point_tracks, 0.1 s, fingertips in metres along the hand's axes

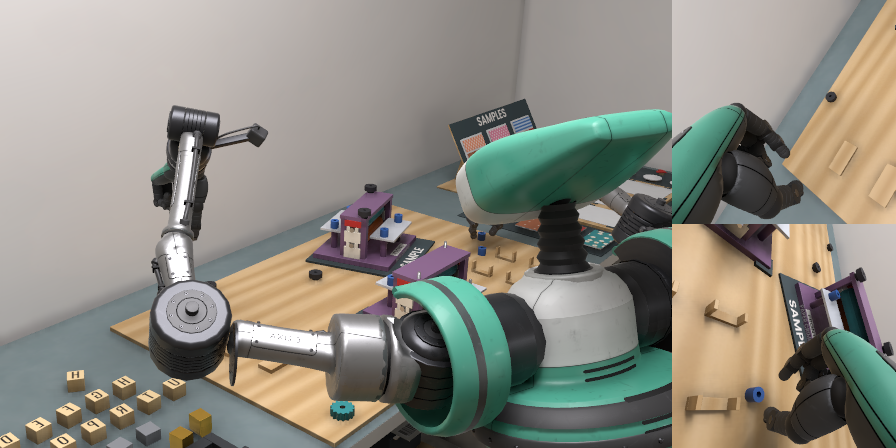R 319 17 1846, -13 81 57, -91 13 -39, 19, tips 15 23 125, 15 71 126, 6 44 74, -10 40 66, -21 39 59. L -234 4 1378, -3 93 37, 39 35 -85, 15, tips 15 -26 124, 15 -68 126, 7 -44 74, -10 -40 66, -22 -39 60. Base. Camera 1566, 2 -93 -37
0: (496.2, 184.5, 1.777)
1: (490.4, 229.7, 1.854)
2: (475.1, 232.1, 1.838)
3 thumb: (0.015, 0.023, 0.125)
4 index: (0.015, 0.071, 0.126)
5 middle: (0.006, 0.044, 0.074)
6 ring: (-0.010, 0.040, 0.066)
7 little: (-0.021, 0.039, 0.059)
10: (187.2, 154.3, 1.334)
11: (192.5, 229.5, 1.363)
12: (187.2, 221.9, 1.393)
13 thumb: (0.015, -0.026, 0.124)
14 index: (0.015, -0.068, 0.126)
15 middle: (0.007, -0.044, 0.074)
16 ring: (-0.010, -0.040, 0.066)
17 little: (-0.022, -0.039, 0.060)
base: (0.000, 0.000, 0.000)

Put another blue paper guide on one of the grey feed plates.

0: (495.4, 191.9, 1.784)
1: (490.1, 236.7, 1.860)
2: (475.0, 239.2, 1.844)
3 thumb: (0.015, 0.023, 0.124)
4 index: (0.015, 0.070, 0.126)
10: (187.1, 154.3, 1.334)
11: (192.4, 229.6, 1.363)
12: (187.1, 221.9, 1.393)
14 index: (0.015, -0.068, 0.125)
15 middle: (0.007, -0.044, 0.073)
17 little: (-0.021, -0.039, 0.059)
